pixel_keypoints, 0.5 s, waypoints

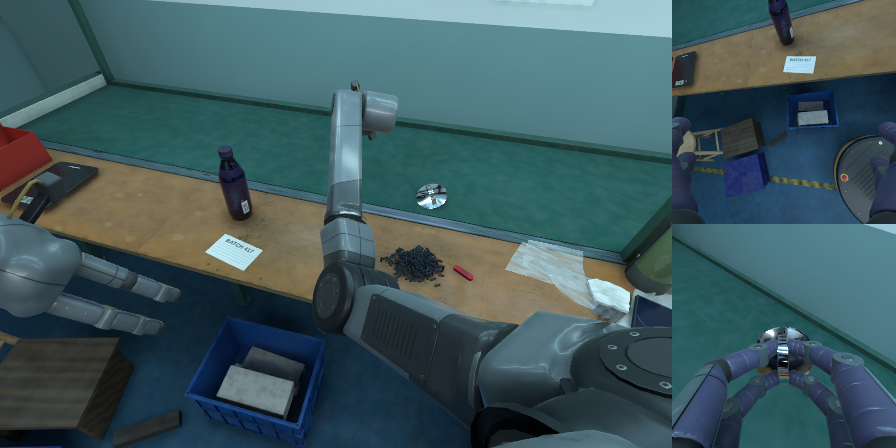R 58 -299 974, -13 -21 97, 92 -39 4, 4, tips 22 -13 175, 22 11 174, -22 11 175, -22 -12 175. L -334 71 445, -11 26 96, 92 40 -1, 151, tips 23 115 156, 22 -116 159, -22 -117 158, -22 117 158. Camera 638, 0 -72 -69

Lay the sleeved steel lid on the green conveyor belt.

R543352485533378490538377490t500506497i500492497m499492498r500509496 L181557500t500500500i500499500m500500500r500501499
